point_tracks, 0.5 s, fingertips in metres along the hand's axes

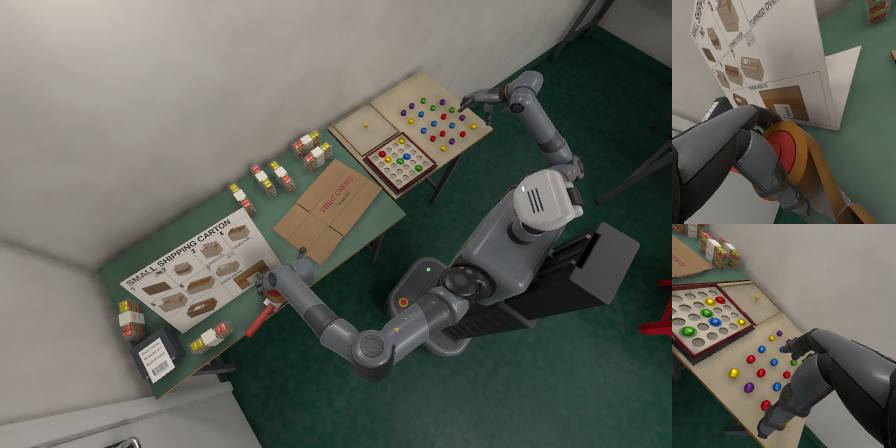R 546 -428 1229, 2 40 92, -76 -59 27, 96, tips 17 -13 122, 29 106 123, 6 107 125, -18 107 121. L -209 220 1137, 2 46 88, 100 2 -4, 96, tips 15 15 121, 29 -110 120, 6 -111 124, -18 -107 121. Base. Camera 1968, -2 -40 -92
0: (486.7, 90.2, 1.119)
1: (487.0, 121.5, 1.213)
2: (461.0, 107.0, 1.245)
3 thumb: (0.017, -0.013, 0.122)
4 index: (0.029, 0.106, 0.123)
5 middle: (0.006, 0.107, 0.125)
6 ring: (-0.018, 0.107, 0.121)
10: (270.7, 272.7, 1.031)
11: (293.3, 283.8, 1.135)
12: (261.7, 283.1, 1.139)
13 thumb: (0.015, 0.015, 0.121)
14 index: (0.029, -0.110, 0.120)
15 middle: (0.006, -0.111, 0.124)
16 ring: (-0.018, -0.107, 0.121)
base: (0.000, 0.000, 0.000)

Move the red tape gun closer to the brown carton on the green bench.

0: (486.6, 90.1, 1.119)
1: (486.9, 121.5, 1.213)
2: (460.9, 107.0, 1.245)
10: (271.0, 273.3, 1.033)
11: (293.6, 284.3, 1.137)
12: (262.0, 283.6, 1.141)
13 thumb: (0.017, 0.029, 0.114)
14 index: (0.031, -0.126, 0.109)
15 middle: (0.006, -0.121, 0.116)
16 ring: (-0.020, -0.121, 0.112)
